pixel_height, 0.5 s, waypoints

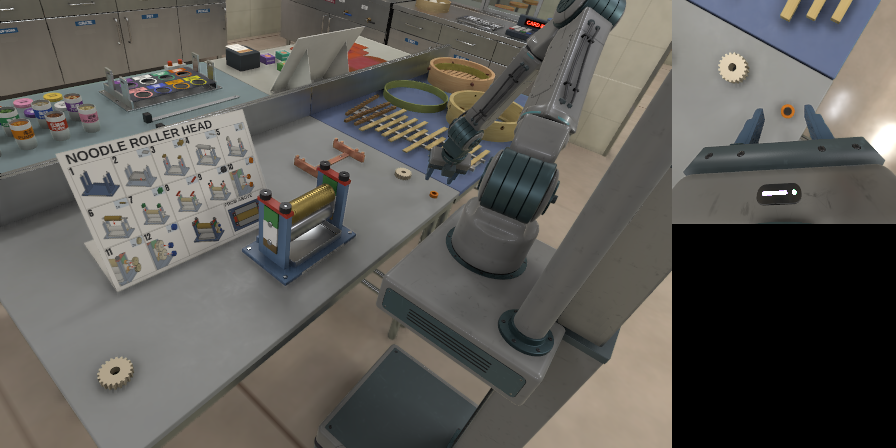R 398 644 1065, 2 90 44, 99 3 -12, 58. Base. Camera 717, 8 63 77, 99 -12 0

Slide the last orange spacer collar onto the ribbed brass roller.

R434191016508496496500 B500500500
